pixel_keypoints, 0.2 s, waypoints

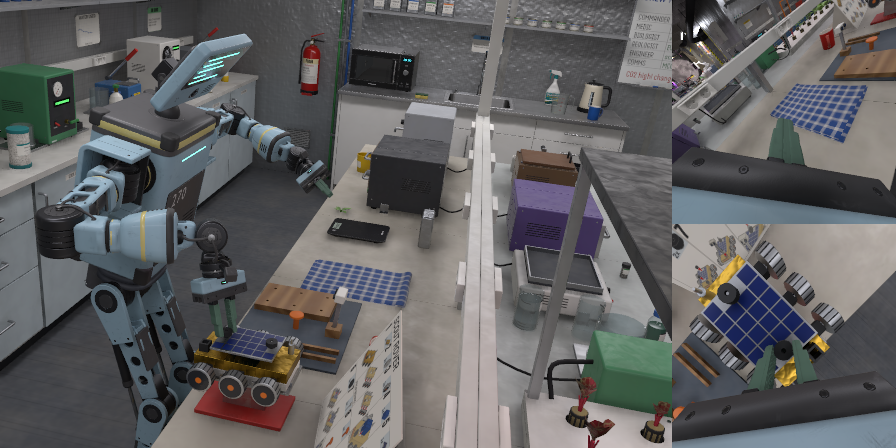R -240 229 1442, 13 98 13, -72 18 -67, 24. L -25 -106 2272, 56 61 -55, -76 64 -6, 0. Base. Camera 953, 9 -93 -37

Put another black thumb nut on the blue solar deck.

R381575500400650503379660498 L473423500489457500495449500 B500501500
